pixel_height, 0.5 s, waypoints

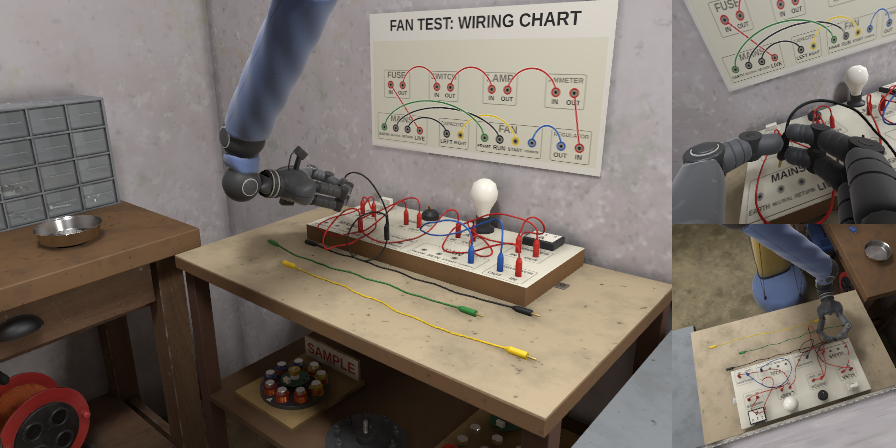R -1 348 1306, 77 22 61, 53 32 -78, 2, tips 0 -13 159, 15 12 159, -15 12 160. Base. Camera 496, -1 32 95, 100 4 0

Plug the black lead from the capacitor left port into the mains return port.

R346203102480503465498t500516489i500489494m500486492 B500500500
